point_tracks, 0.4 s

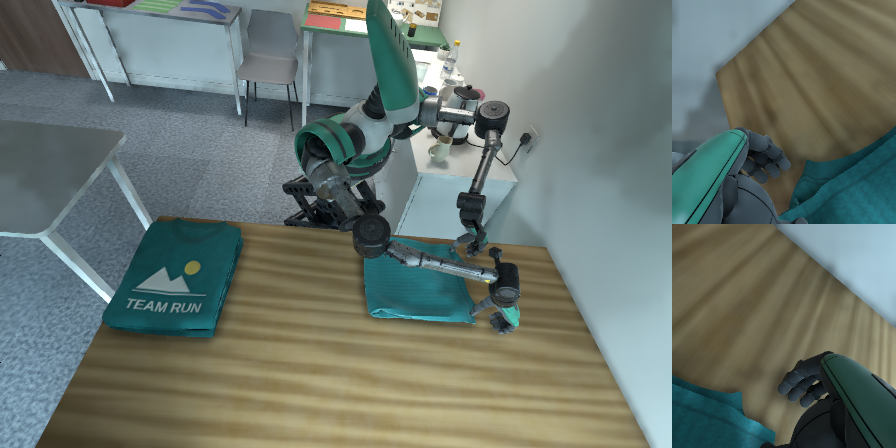R 428 264 874, -34 58 74, 93 30 20, 52, tips 15 13 125, 21 80 125, 4 80 126, -13 80 122, -28 82 109. L 423 90 1019, -31 61 73, -95 -22 -23, 52, tips 15 -13 124, 21 -80 125, 4 -80 125, -13 -81 122, -28 -83 109. Base. Camera 829, 10 -64 -76
0: (515.7, 297.6, 0.786)
1: (472.6, 311.2, 0.867)
2: (493.6, 317.4, 0.881)
3: (0.015, 0.013, 0.125)
4: (0.021, 0.080, 0.125)
5: (0.004, 0.080, 0.126)
6: (-0.013, 0.080, 0.122)
7: (-0.028, 0.082, 0.109)
10: (484.8, 228.5, 0.931)
11: (451.5, 247.7, 1.011)
12: (469.8, 251.9, 1.027)
13: (0.015, -0.013, 0.124)
14: (0.021, -0.080, 0.125)
15: (0.004, -0.080, 0.125)
16: (-0.013, -0.081, 0.122)
17: (-0.028, -0.083, 0.109)
base: (0.000, 0.000, 0.000)

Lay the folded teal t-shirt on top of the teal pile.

0: (510.5, 294.8, 0.779)
1: (468.0, 309.4, 0.862)
2: (490.9, 315.4, 0.875)
3: (0.015, 0.011, 0.125)
4: (0.021, 0.082, 0.125)
5: (0.004, 0.082, 0.126)
6: (-0.013, 0.082, 0.122)
7: (-0.027, 0.084, 0.109)
10: (482.2, 228.5, 0.931)
11: (449.7, 247.9, 1.011)
12: (468.4, 251.9, 1.026)
13: (0.015, -0.014, 0.124)
14: (0.021, -0.080, 0.126)
15: (0.004, -0.081, 0.125)
16: (-0.013, -0.080, 0.122)
